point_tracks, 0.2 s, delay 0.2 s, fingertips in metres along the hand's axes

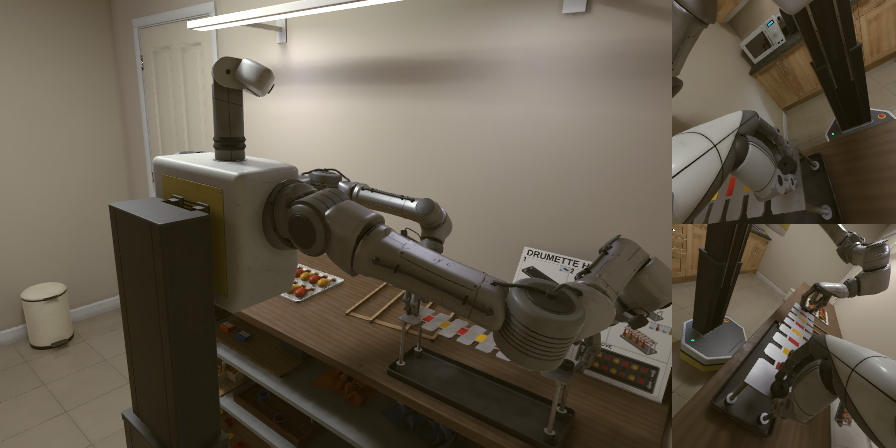R 487 290 914, -2 96 28, -75 -20 63, 25, tips 15 30 134, 26 71 136, 7 71 135, -11 44 71. L 206 218 1146, -2 96 27, 42 -24 88, 23, tips 15 -30 134, 26 -69 135, 7 -69 135, -11 -45 62. Base. Camera 691, 2 -96 -27
0: (577.7, 309.5, 0.880)
1: (579.5, 365.7, 0.900)
2: (556.3, 357.2, 0.928)
3 thumb: (0.015, 0.030, 0.134)
4 index: (0.026, 0.071, 0.136)
5 middle: (0.007, 0.071, 0.135)
6 ring: (-0.011, 0.044, 0.071)
10: (416.8, 263.3, 1.114)
11: (415.6, 303.0, 1.165)
12: (411.4, 309.6, 1.127)
13 thumb: (0.015, -0.030, 0.134)
14 index: (0.026, -0.069, 0.135)
15 middle: (0.007, -0.069, 0.135)
16 ring: (-0.011, -0.045, 0.062)
base: (0.000, 0.000, 0.000)

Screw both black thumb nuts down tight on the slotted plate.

0: (576.4, 309.1, 0.882)
1: (572.6, 364.7, 0.902)
2: (560.5, 358.1, 0.925)
3 thumb: (0.015, 0.036, 0.132)
4 index: (0.025, 0.067, 0.134)
5 middle: (0.007, 0.069, 0.134)
6 ring: (-0.011, 0.044, 0.068)
10: (416.1, 262.9, 1.114)
11: (412.2, 301.0, 1.174)
12: (413.4, 310.6, 1.121)
13 thumb: (0.014, -0.024, 0.134)
14 index: (0.025, -0.077, 0.136)
15 middle: (0.007, -0.075, 0.135)
16 ring: (-0.011, -0.043, 0.067)
